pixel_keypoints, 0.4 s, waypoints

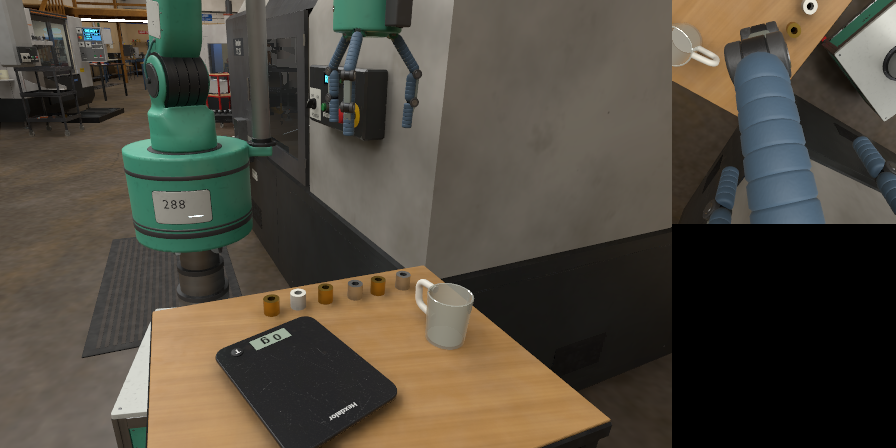R 43 -152 673, -2 93 37, -99 5 -17, 128. Camera 1271, 2 -93 -37

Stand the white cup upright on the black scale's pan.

R586354470611458516542486423
